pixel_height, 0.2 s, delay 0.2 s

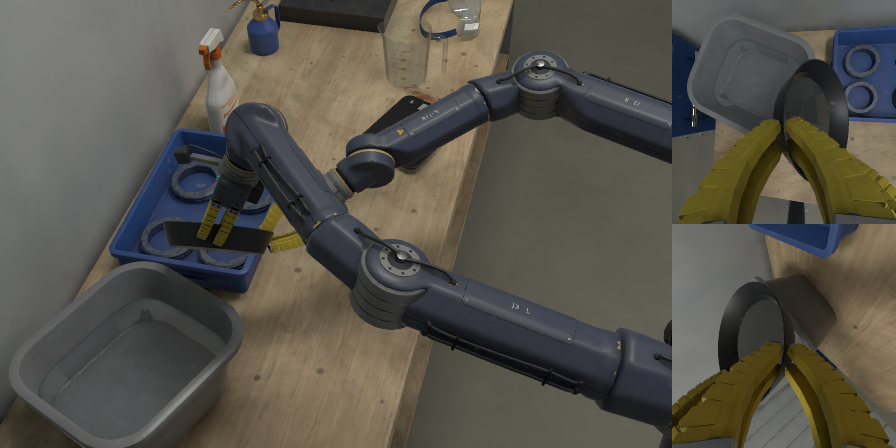R -190 1328 1266, -82 43 -39, 56 74 -37, 4. L -270 1234 1198, -42 91 -4, 12 10 99, 3. Camera 1554, -3 71 70, 100 5 0

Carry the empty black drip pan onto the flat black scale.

R293206217523502496496 L243213290527499496497
